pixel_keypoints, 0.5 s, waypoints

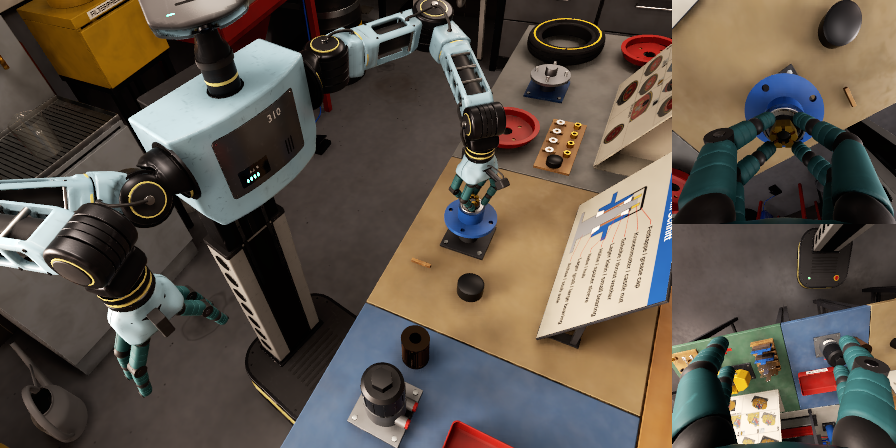R -221 166 639, 13 65 75, 66 -62 42, 112, tips 19 -66 131, 19 66 131, -19 66 131, -19 -66 131. L 319 -59 1071, 13 65 75, -90 40 -19, 18, tips 19 17 131, 19 -17 131, -19 -17 131, -19 17 131. Base. Camera 951, -13 -65 -75

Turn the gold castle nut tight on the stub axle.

R302608500 L640403501638471490632451511t500500500i500500500m500499500r500500501 B500500500
